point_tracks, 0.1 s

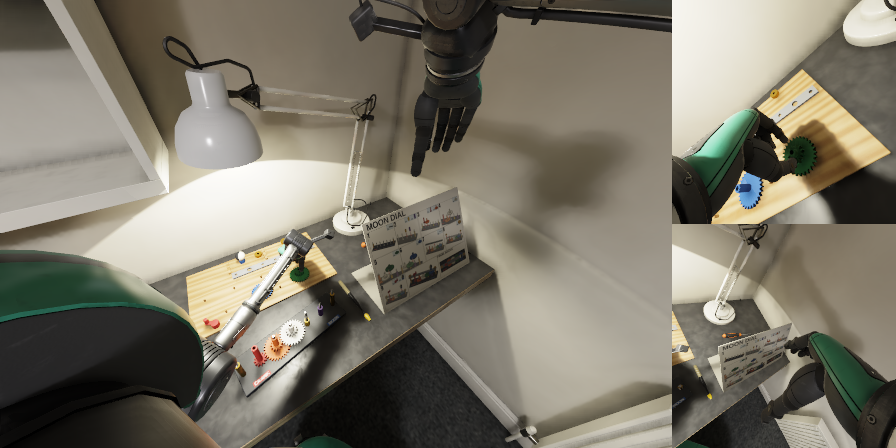R 149 -116 379, 2 78 62, 47 -55 69, 96, tips 15 -12 123, 21 106 124, 4 106 125, -13 107 122, -28 104 102. L -132 143 795, 2 79 62, 47 53 -70, 15, tips 15 -26 125, 15 -68 126, 7 -44 74, -10 -40 66, -22 -39 59. Base. Camera 671, -2 -78 -62
0: (443.1, 68.4, 0.304)
1: (415.5, 167.6, 0.339)
2: (429.4, 143.7, 0.419)
3: (0.015, -0.012, 0.123)
4: (0.021, 0.106, 0.124)
5: (0.004, 0.106, 0.125)
6: (-0.013, 0.107, 0.122)
7: (-0.028, 0.104, 0.102)
10: (293.2, 238.1, 0.721)
11: (299.6, 266.7, 0.783)
12: (296.0, 260.2, 0.807)
13: (0.015, -0.026, 0.125)
14: (0.015, -0.068, 0.126)
15: (0.007, -0.044, 0.074)
16: (-0.010, -0.040, 0.066)
17: (-0.022, -0.039, 0.059)
base: (0.000, 0.000, 0.000)

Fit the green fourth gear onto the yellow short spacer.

0: (443.0, 68.3, 0.304)
1: (415.4, 167.6, 0.339)
2: (429.3, 143.7, 0.419)
10: (292.1, 241.7, 0.731)
11: (298.3, 269.0, 0.794)
12: (295.6, 264.0, 0.813)
13: (0.015, -0.032, 0.125)
14: (0.015, -0.062, 0.126)
16: (-0.010, -0.041, 0.065)
17: (-0.022, -0.040, 0.059)
